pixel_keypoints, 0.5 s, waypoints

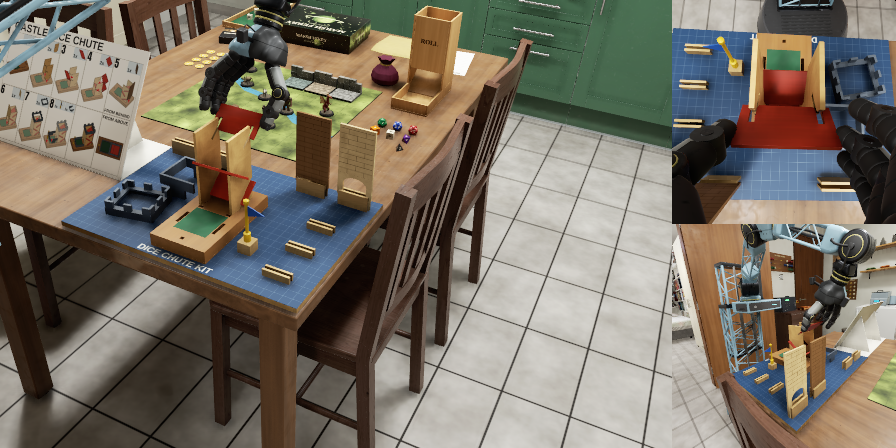R -192 -231 1428, -30 95 9, -89 -31 34, 98, tips 0 -59 176, 30 71 178, 0 62 179, -30 71 178. Base. Camera 855, 5 -82 -57

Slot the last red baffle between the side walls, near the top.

R420255496425349498383330495t500518499i500500500m500477500r500500500 B500500500
